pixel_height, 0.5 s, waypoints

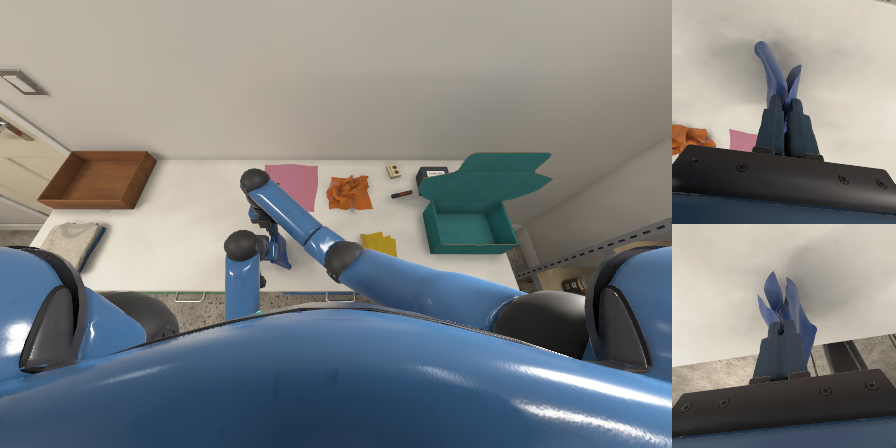R -216 700 330, -1 98 -17, 100 1 -1, 3. L -215 700 245, 0 97 25, -100 0 1, 9. Base. Head 0 63. Camera 846, 0 89 46, 100 0 0

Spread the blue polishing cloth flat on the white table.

R260236148500500500502 L256261148500500500496 B500500500
